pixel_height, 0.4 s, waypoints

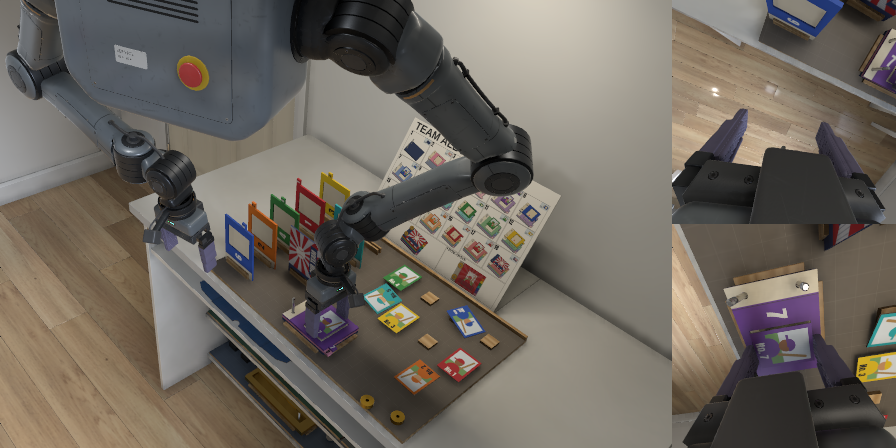R 67 1012 1006, 0 100 0, 73 0 68, 75. L -218 888 1048, 9 99 14, 83 0 -56, 94. Base. Camera 1053, 5 60 80, 100 -8 0

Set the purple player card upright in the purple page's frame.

R326320039500500500510 L189253164 B500500500
